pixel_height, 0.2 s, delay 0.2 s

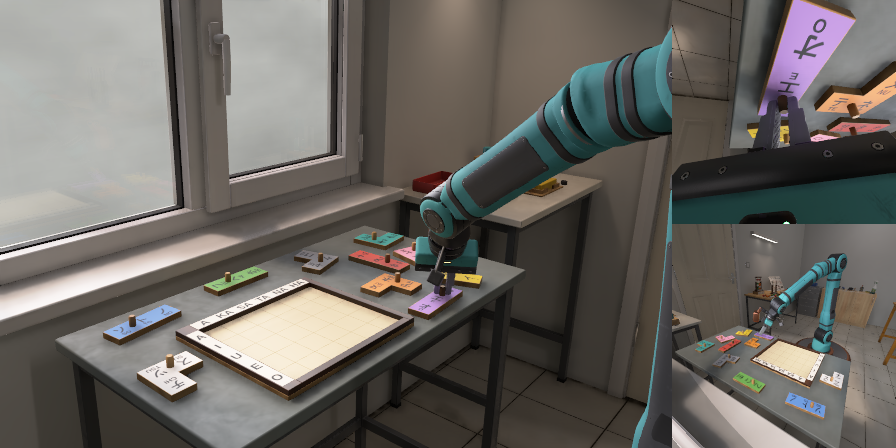R 214 504 1149, 7 87 49, -99 0 14, 11. Camera 534, 0 31 95, 100 -1 0

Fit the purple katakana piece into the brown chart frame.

R442281041500500500489
